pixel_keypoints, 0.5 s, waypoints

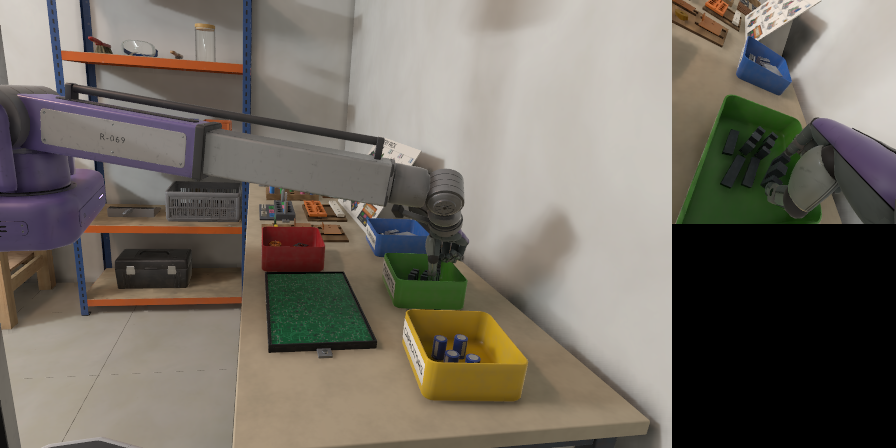R 214 106 954, -7 96 28, 42 -23 88, 15, tips 16 22 122, 14 72 123, 7 32 71, -8 28 65, -17 31 56. Base. Camera 417, 6 -96 -28

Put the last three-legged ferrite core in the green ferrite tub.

R604506507596587514597583500t503539482i508459484m500501499r500501498l500500500 B500500500
